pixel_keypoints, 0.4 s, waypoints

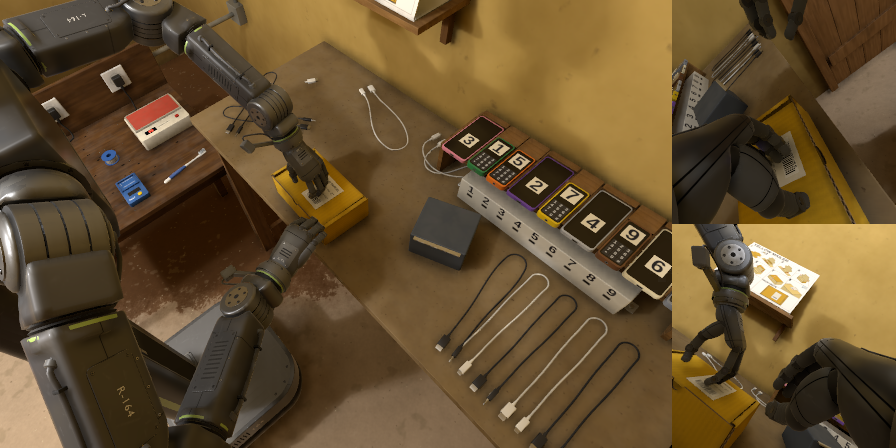R -56 15 800, 36 -21 91, 39 -85 -35, 14, tips 13 26 105, 17 53 106, 3 53 105, -11 53 102, -23 54 92. L -73 -86 932, -4 43 90, -74 -62 27, 43, tips 13 -12 105, 18 -67 105, 3 -67 106, -10 -67 102, -23 -68 92. Base. Camera 1668, -9 -54 -84

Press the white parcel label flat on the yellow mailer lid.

R441534499466523501474497498t500500500i500499500m500500500r500500500l500500500 L460392513453425512474451510t500500500i500500500m500500499r500499500 B500500500
